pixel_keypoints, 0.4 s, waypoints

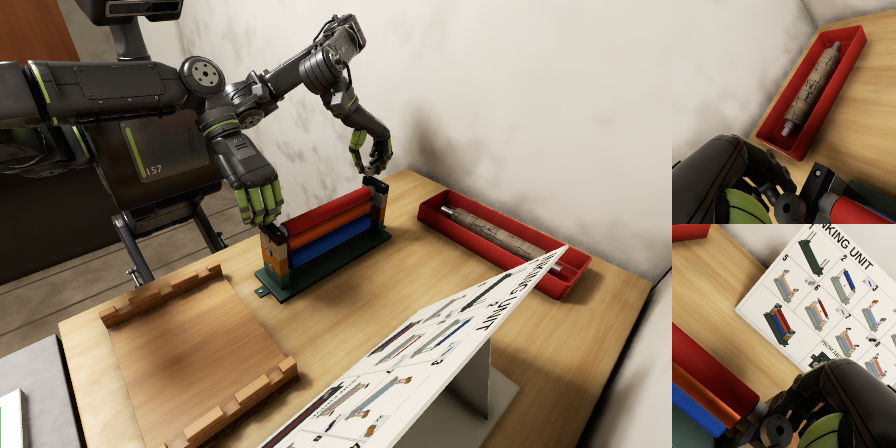R -132 -23 581, -3 80 60, 73 43 -53, 19, tips 13 32 123, 22 67 125, 4 64 124, -12 62 122, -27 64 109. L 72 -125 724, -3 80 60, -99 7 -15, 19, tips 17 -32 123, 23 -67 125, 4 -66 125, -12 -63 121, -28 -65 109. Base. Camera 1321, 3 -80 -60

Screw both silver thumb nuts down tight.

R420386504429474503426486503t505511497i499490497m501497500r500498500l499499500 L538332504527410516536416490t499479492i498514496m501508498r500501500l500500500 B500500500
